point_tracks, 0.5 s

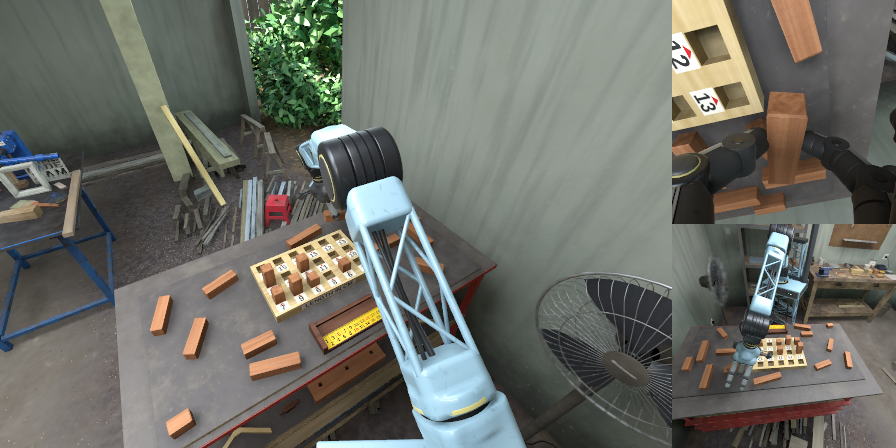R -8 -46 1125, 24 62 75, -29 -69 66, 25, tips 0 -25 175, 30 103 173, 0 24 177, -30 108 170. Base. Camera 823, 0 -76 -65
0: (324.5, 188.2, 1.035)
1: (334.7, 214.7, 1.110)
2: (331.3, 206.8, 1.140)
3: (0.000, -0.025, 0.175)
4: (0.030, 0.103, 0.173)
5: (0.000, 0.024, 0.177)
6: (-0.030, 0.108, 0.170)
base: (0.000, 0.000, 0.000)

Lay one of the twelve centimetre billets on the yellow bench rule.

0: (334.5, 197.9, 0.917)
1: (333.8, 228.8, 0.990)
2: (339.5, 223.8, 1.006)
3: (0.000, 0.004, 0.163)
4: (0.030, 0.096, 0.176)
5: (0.000, -0.019, 0.155)
6: (-0.030, 0.100, 0.174)
